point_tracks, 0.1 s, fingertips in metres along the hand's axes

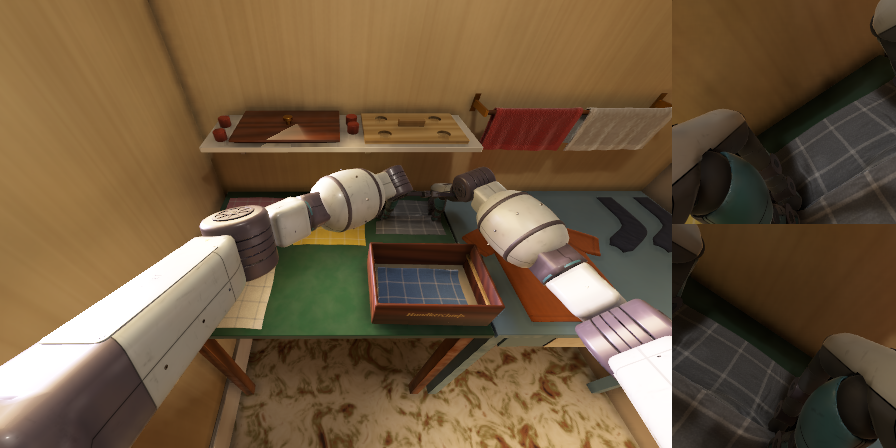R 363 -38 958, 0 70 72, 0 -72 70, 0, tips 21 44 155, 30 64 155, 6 66 155. L 183 -42 961, 0 69 72, 0 72 -69, 0, tips 22 -48 154, 32 -63 155, 6 -61 153. Base. Head 0 46. Camera 682, 0 -70 -72
0: (442.2, 187.0, 0.872)
1: (433.5, 214.6, 0.951)
2: (432.0, 210.9, 0.965)
3 thumb: (0.021, 0.044, 0.155)
4 index: (0.030, 0.064, 0.155)
5 middle: (0.006, 0.066, 0.155)
10: (388.9, 186.2, 0.875)
11: (384.3, 213.6, 0.954)
12: (383.6, 209.9, 0.968)
13 thumb: (0.022, -0.048, 0.154)
14 index: (0.032, -0.063, 0.155)
15 middle: (0.006, -0.061, 0.153)
base: (0.000, 0.000, 0.000)
head: (-0.002, 0.798)

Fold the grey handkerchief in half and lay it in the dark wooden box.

0: (442.1, 187.5, 0.874)
1: (433.4, 215.0, 0.953)
2: (432.0, 211.3, 0.967)
3 thumb: (0.021, 0.050, 0.153)
4 index: (0.029, 0.061, 0.154)
5 middle: (0.006, 0.065, 0.154)
10: (388.8, 186.4, 0.876)
11: (384.2, 213.8, 0.956)
12: (383.5, 210.1, 0.970)
13 thumb: (0.024, -0.077, 0.142)
14 index: (0.028, -0.043, 0.146)
15 middle: (0.007, -0.055, 0.150)
